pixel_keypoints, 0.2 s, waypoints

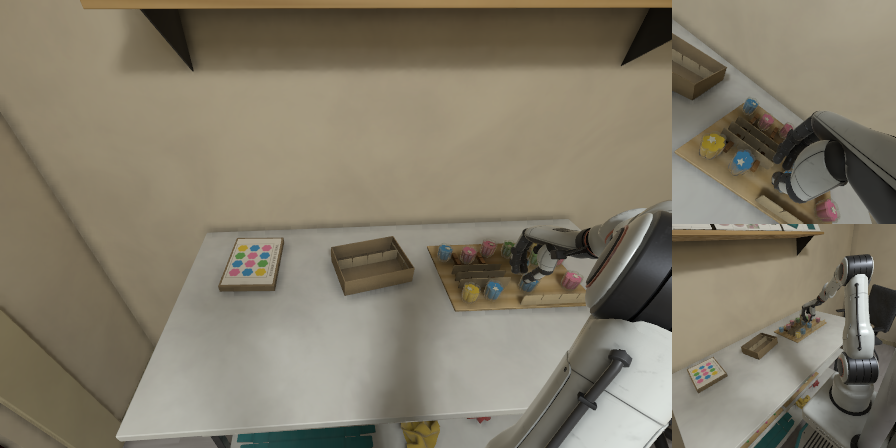R 509 131 815, -1 76 65, -9 -65 75, 11, tips 21 50 176, 34 83 178, 9 83 178, -14 57 94, -30 56 85. Base. Camera 699, 0 -80 -60

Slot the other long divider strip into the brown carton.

R731531488713586485704569493t500500500i500499500m500500500r500500500l501500500 B500500500
